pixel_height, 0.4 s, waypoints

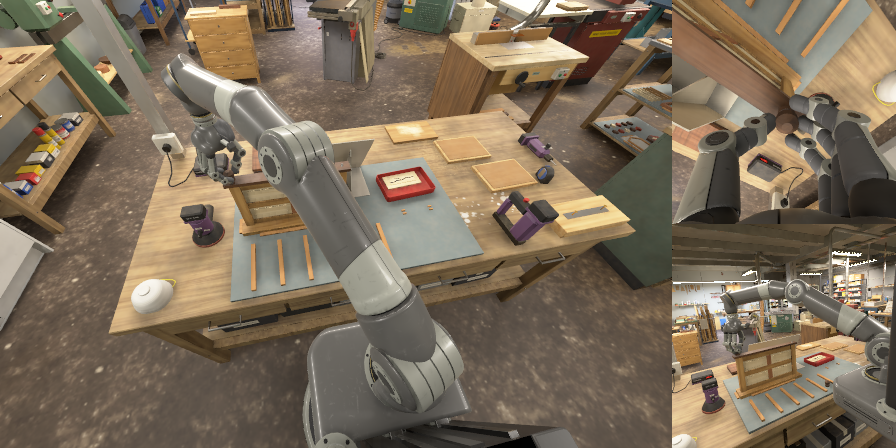R -345 548 619, 0 100 0, -69 0 -73, 26, tips 0 -22 175, 30 15 176, 0 28 178, -30 13 176. Base. Head -11 53. Camera 847, 0 80 60, 100 0 0

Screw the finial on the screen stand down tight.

R227171299500593500485t500508498i500501501m500489498r500502501 B500500500
